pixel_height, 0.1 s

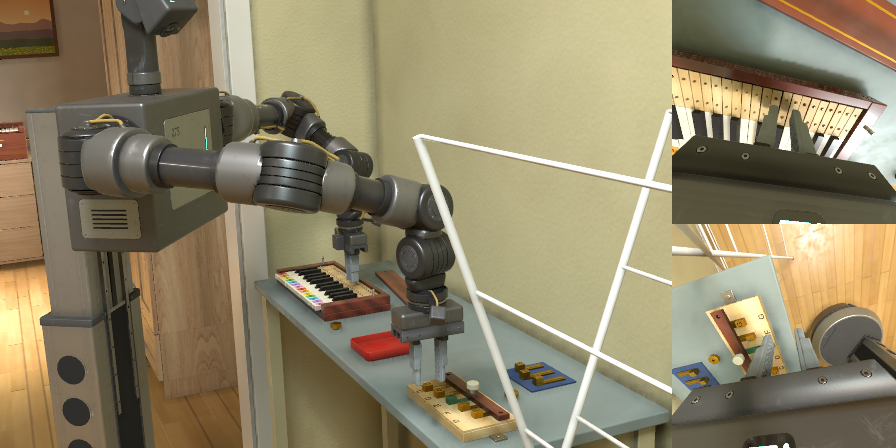R 127 570 1345, 0 100 0, -95 0 -32, 30. L 12 619 2119, 0 100 0, 36 0 -93, 18. Base. Camera 677, -1 22 98, 100 5 0

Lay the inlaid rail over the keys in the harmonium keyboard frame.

R428374107 L352265086500504500500 B500500500
